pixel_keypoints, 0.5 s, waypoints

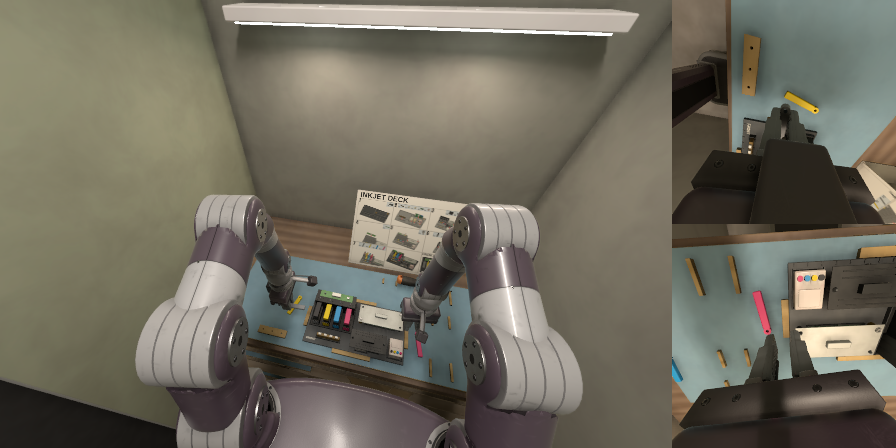R 231 309 755, 0 71 70, -100 -7 6, 21. L -154 255 795, 0 71 70, 18 -69 70, 13. Base. Camera 836, 0 -71 -70

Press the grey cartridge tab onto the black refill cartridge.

R595628508591656507578655507 L459581498466609490461615506 B500500500
